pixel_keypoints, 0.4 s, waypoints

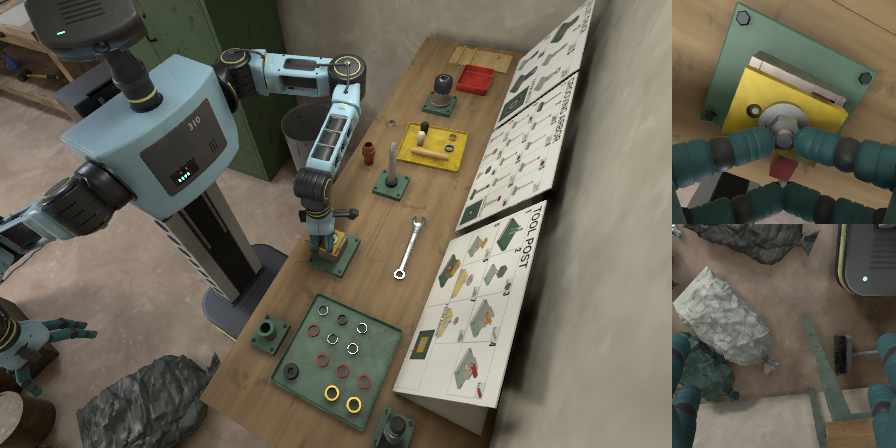R -572 274 752, 9 56 83, 54 -72 43, 112, tips 19 -66 131, 19 66 131, -19 66 131, -19 -66 131. L -28 41 952, 9 55 83, -4 83 -55, 9, tips 19 13 108, 19 -13 108, -19 -6 108, -19 5 108. Base. Camera 1741, -9 -56 -83

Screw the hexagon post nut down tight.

R177670500196739500251656500t500500500i500500500m500500500r500500500 L487474511489517516495512503t500494496i500511493m500509493r500490493 B500500500
